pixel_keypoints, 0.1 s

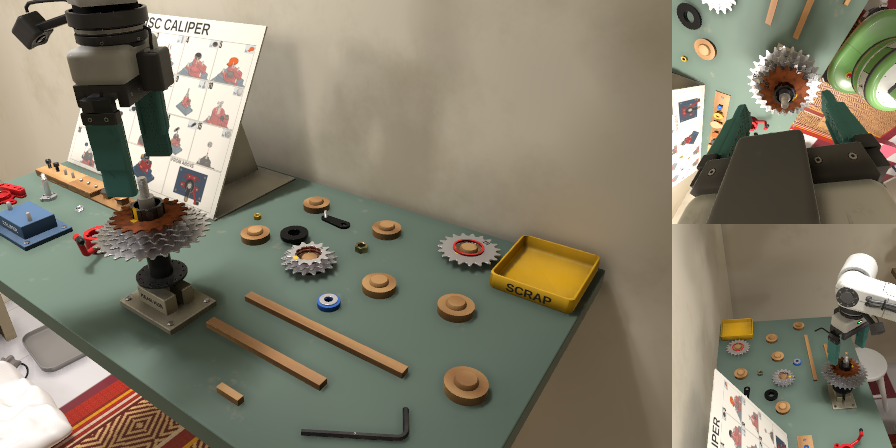R -203 -63 565, 3 87 49, -6 49 -87, 93. Base. Camera 395, -2 -88 -48

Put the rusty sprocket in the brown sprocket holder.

R283274525325412521287480524 B500500500
